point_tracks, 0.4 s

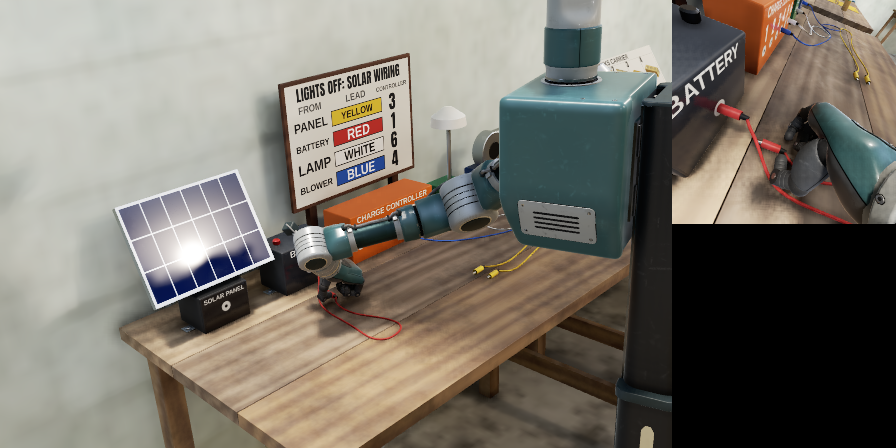R 0 163 1646, -13 78 61, 78 -29 55, 12, tips 18 28 106, 17 66 108, 6 43 74, -10 40 66, -22 39 60. Base. Camera 770, -8 -92 -37
0: (342.4, 255.1, 1.573)
1: (329.3, 297.9, 1.638)
2: (340.4, 292.9, 1.655)
3: (0.018, 0.028, 0.106)
4: (0.017, 0.066, 0.108)
5: (0.006, 0.043, 0.074)
6: (-0.010, 0.040, 0.066)
7: (-0.022, 0.039, 0.060)
base: (0.000, 0.000, 0.000)

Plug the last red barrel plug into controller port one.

0: (342.1, 260.3, 1.577)
1: (329.0, 302.7, 1.641)
2: (340.2, 297.7, 1.659)
3: (0.018, 0.027, 0.107)
5: (0.006, 0.044, 0.073)
